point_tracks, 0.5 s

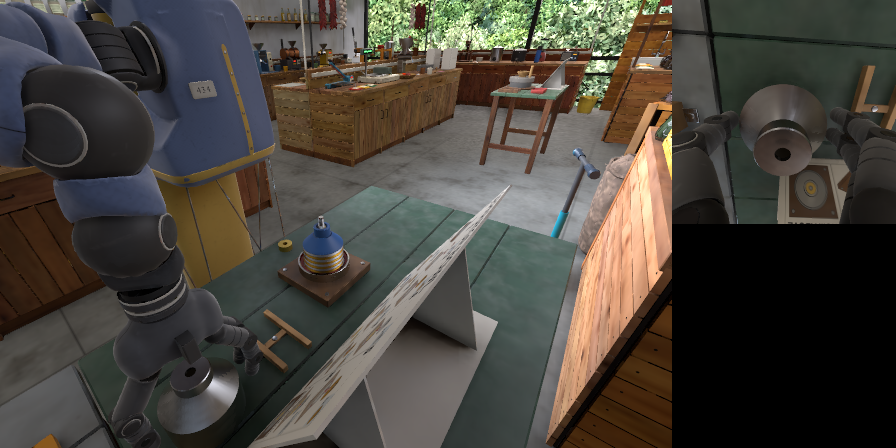R -184 235 414, 3 85 52, 64 -41 65, 120, tips 0 -72 177, 15 70 178, -15 70 178. Base. Camera 452, -3 -85 -52
0: (174.6, 336.5, 0.351)
1: (148.2, 438.1, 0.369)
2: (243.5, 357.9, 0.459)
3: (0.000, -0.072, 0.177)
4: (0.015, 0.070, 0.178)
5: (-0.015, 0.070, 0.178)
base: (0.000, 0.000, 0.000)

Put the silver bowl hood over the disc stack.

0: (174.5, 335.7, 0.352)
1: (159.5, 428.0, 0.378)
2: (236.1, 363.6, 0.451)
3: (0.000, -0.058, 0.177)
4: (0.015, 0.055, 0.178)
5: (-0.015, 0.056, 0.178)
